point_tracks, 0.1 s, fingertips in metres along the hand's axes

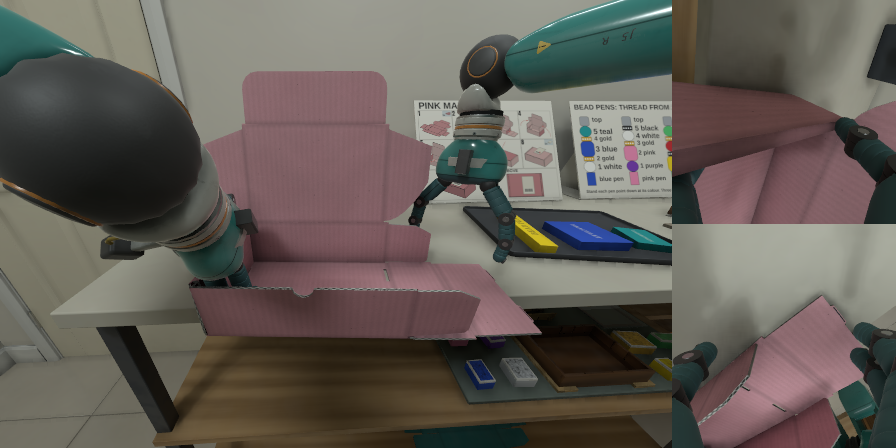R 187 22 380, -6 96 29, 76 23 -61, 113, tips 0 -66 146, 12 64 147, -12 65 147. L -132 45 330, -12 35 93, -23 -92 31, 84, tips 0 52 145, 12 -49 147, -12 -50 147. Base. Head 0 25. Camera 1051, 0 -91 -42
0: (469.8, 158.8, 0.345)
1: (412.6, 226.5, 0.420)
2: (502.4, 249.3, 0.339)
3 thumb: (0.000, -0.066, 0.146)
4 index: (0.012, 0.064, 0.147)
5 middle: (-0.012, 0.065, 0.147)
10: (206.2, 226.9, 0.219)
11: (235.7, 221.0, 0.347)
12: (243.4, 293.8, 0.314)
13 thumb: (0.000, 0.052, 0.145)
14 index: (0.012, -0.049, 0.147)
15 middle: (-0.012, -0.050, 0.147)
base: (0.000, 0.000, 0.000)
head: (-0.001, 0.435)

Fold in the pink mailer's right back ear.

0: (471.8, 169.4, 0.317)
1: (410.2, 239.8, 0.393)
2: (507.1, 268.2, 0.312)
4 index: (0.012, 0.065, 0.147)
5 middle: (-0.012, 0.064, 0.147)
10: (206.6, 234.8, 0.222)
11: (236.1, 224.6, 0.351)
12: (243.8, 300.3, 0.317)
13 thumb: (0.000, 0.049, 0.146)
14 index: (0.012, -0.063, 0.146)
